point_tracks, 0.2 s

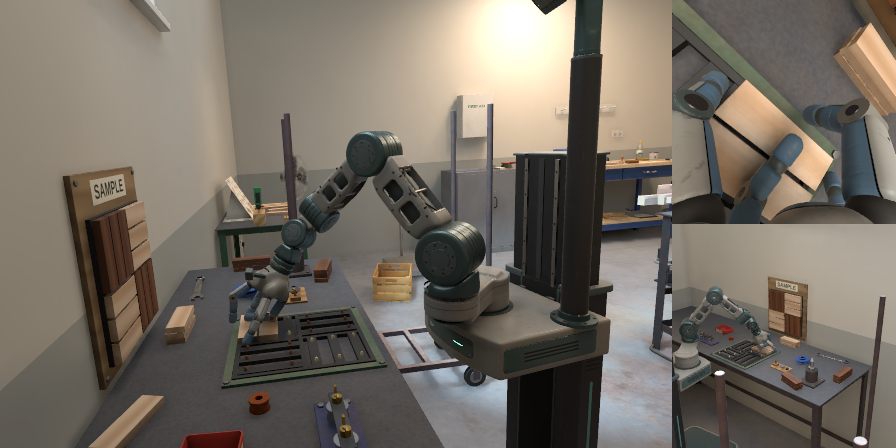R -218 252 1092, -49 87 7, -15 -17 97, 156, tips 0 -89 158, 41 0 158, 0 86 157, 13 0 136. Base. Camera 467, -6 -98 -19
0: (271.2, 282.0, 1.083)
1: (247.0, 337.8, 1.006)
2: (249.9, 310.2, 1.178)
3: (0.000, -0.089, 0.158)
4: (0.041, 0.000, 0.158)
5: (0.000, 0.086, 0.157)
6: (0.013, 0.000, 0.136)
base: (0.000, 0.000, 0.000)

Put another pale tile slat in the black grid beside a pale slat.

0: (271.2, 282.1, 1.083)
1: (247.1, 337.7, 1.006)
2: (249.9, 310.3, 1.176)
3: (0.000, -0.086, 0.155)
5: (0.000, 0.087, 0.157)
